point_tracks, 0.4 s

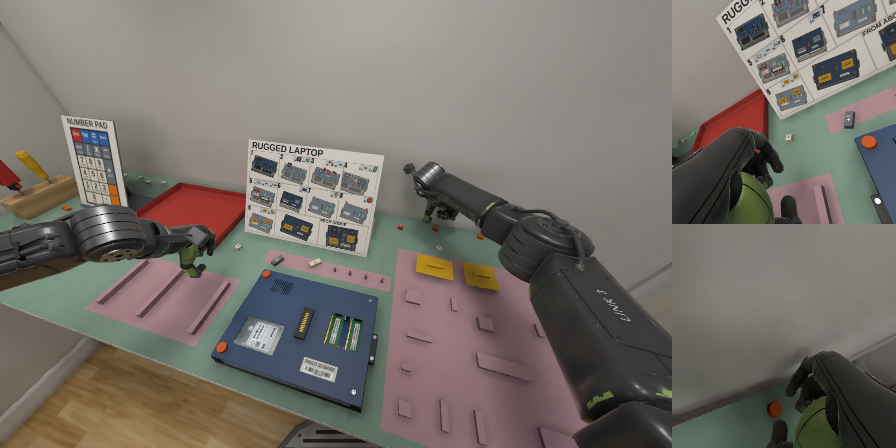R 331 -12 756, -1 75 67, 91 -26 31, 16, tips 17 25 106, 17 68 108, 6 43 74, -10 40 66, -22 39 59. L -298 90 518, 0 75 66, 1 66 -75, 15, tips 17 -25 107, 18 -68 108, 6 -44 74, -10 -40 66, -21 -39 60. Base. Head 0 42. Camera 1319, 0 -74 -67
0: (445.2, 189.4, 0.676)
1: (429.1, 220.9, 0.750)
2: (437.3, 218.1, 0.761)
3: (0.017, 0.025, 0.106)
4: (0.017, 0.068, 0.108)
5: (0.006, 0.043, 0.074)
6: (-0.010, 0.040, 0.066)
7: (-0.022, 0.039, 0.059)
10: (182.7, 222.9, 0.438)
11: (202.8, 268.0, 0.504)
12: (209.2, 255.8, 0.531)
13: (0.017, -0.025, 0.107)
14: (0.018, -0.068, 0.108)
15: (0.006, -0.044, 0.074)
16: (-0.010, -0.040, 0.066)
17: (-0.021, -0.039, 0.060)
base: (0.000, 0.000, 0.000)
head: (0.000, 0.734)

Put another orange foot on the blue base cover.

0: (445.7, 189.8, 0.677)
1: (429.5, 221.1, 0.752)
2: (437.8, 218.4, 0.762)
3: (0.017, 0.025, 0.107)
5: (0.007, 0.043, 0.074)
7: (-0.021, 0.040, 0.059)
10: (181.8, 222.5, 0.437)
11: (201.7, 267.7, 0.503)
12: (208.2, 255.5, 0.530)
13: (0.018, -0.026, 0.107)
15: (0.007, -0.044, 0.075)
16: (-0.010, -0.040, 0.065)
